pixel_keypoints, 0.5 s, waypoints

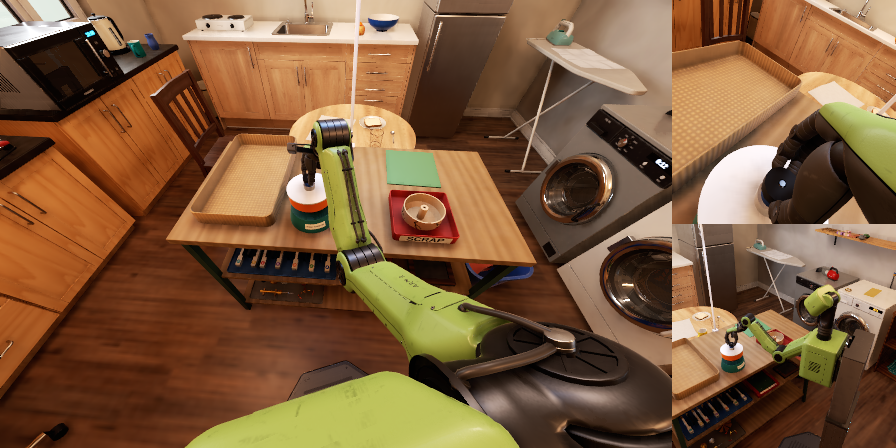R -84 -143 681, -20 63 75, -20 -77 60, 28, tips 10 25 124, 25 67 125, 6 68 125, -10 41 57. Base. Head -15 52. Camera 632, 0 -62 -79

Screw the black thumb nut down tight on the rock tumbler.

R484379502472434506473423494t512517496i498492498m500493498r500501499 B500500500 E500499
